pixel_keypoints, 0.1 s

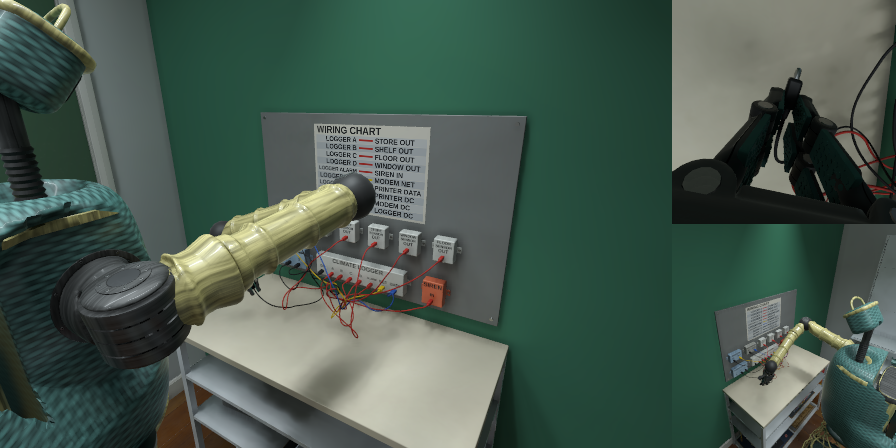R -289 215 1309, 27 79 55, 84 -48 28, 12. Camera 766, -2 -94 -34

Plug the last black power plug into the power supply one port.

R396545526411586520416582512
